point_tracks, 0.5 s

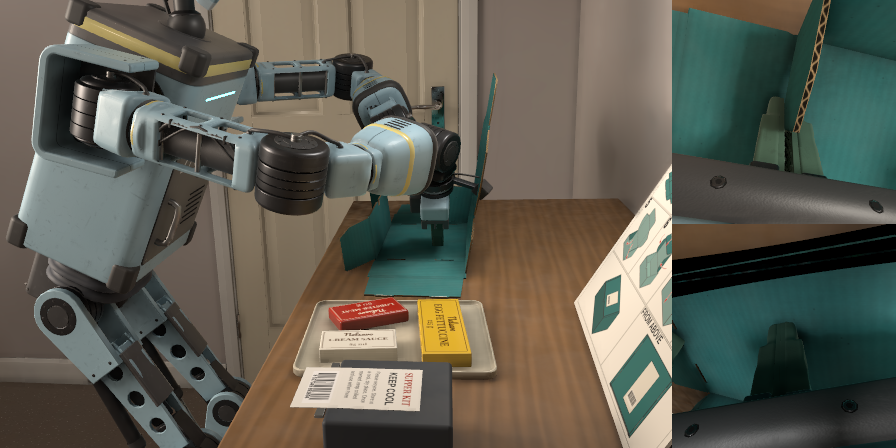R 190 28 1300, 13 75 64, -14 66 -74, 0. L 207 -15 1443, 45 88 16, -20 27 -94, 3. Base. Camera 390, -5 -96 -26
0: (434.3, 187.6, 1.222)
1: (437.0, 234.7, 1.307)
2: (436.7, 241.9, 1.292)
10: (409.6, 164.0, 1.424)
11: (434.7, 217.1, 1.433)
12: (435.3, 214.3, 1.454)
base: (0.000, 0.000, 0.000)

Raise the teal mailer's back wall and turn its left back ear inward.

0: (435.1, 199.0, 1.229)
1: (437.6, 245.8, 1.313)
2: (437.2, 253.1, 1.297)
10: (410.6, 165.0, 1.425)
11: (435.2, 220.5, 1.415)
12: (436.9, 212.8, 1.472)
